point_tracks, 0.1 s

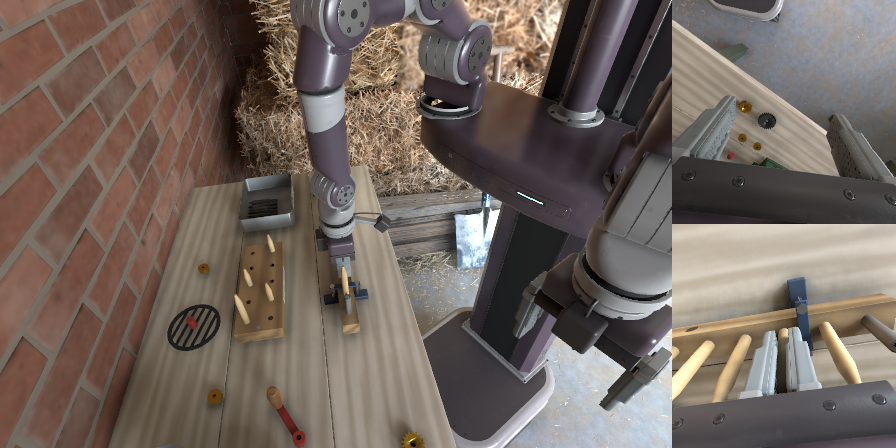R 16 97 798, 9 74 67, 12 66 -74, 12. L 260 151 413, 9 74 67, 56 52 -65, 94. Base. Camera 684, -9 -74 -67
0: (337.4, 227.5, 0.718)
1: (341.4, 262.1, 0.810)
2: (343.3, 273.0, 0.787)
10: (609.1, 291.3, 0.333)
11: (618.9, 398.5, 0.376)
12: (520.7, 321.5, 0.450)
base: (0.000, 0.000, 0.000)

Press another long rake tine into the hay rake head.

0: (337.6, 227.0, 0.717)
1: (341.8, 263.7, 0.805)
2: (343.0, 270.6, 0.790)
10: (609.9, 290.5, 0.333)
11: (619.5, 397.8, 0.376)
12: (521.2, 321.0, 0.450)
